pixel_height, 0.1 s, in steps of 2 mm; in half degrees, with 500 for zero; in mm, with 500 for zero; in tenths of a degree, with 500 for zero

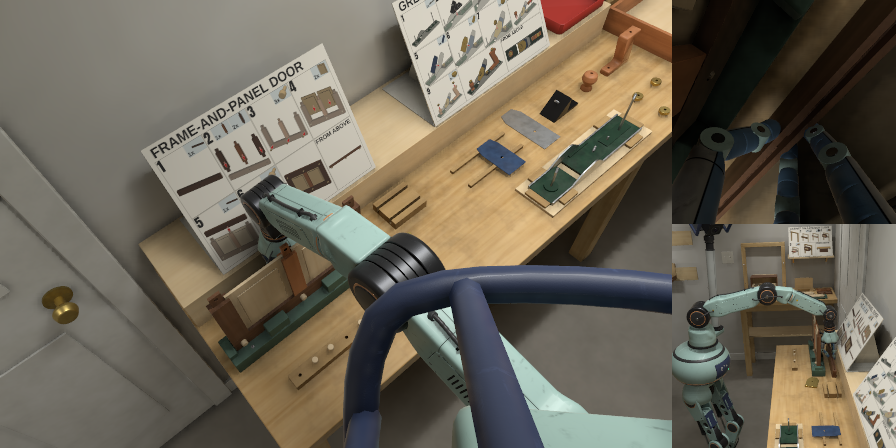R -204 998 579, -3 100 4, -72 -5 70, 23, tips 0 -12 146, 12 21 155, -16 16 156. Base. Camera 1890, -8 82 56, 100 10 0

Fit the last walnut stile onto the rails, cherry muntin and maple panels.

R287264446500500500485t500517489i499491499m501492499 B500500500
